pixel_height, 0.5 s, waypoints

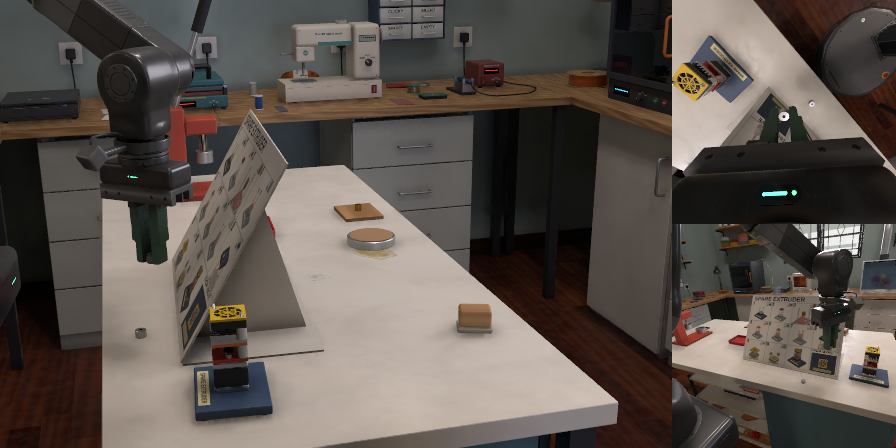R -245 368 1088, 0 100 -1, -90 1 44, 14. Base. Camera 519, 0 29 96, 100 2 0

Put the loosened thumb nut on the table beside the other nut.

R138312056500577501490 B500500500
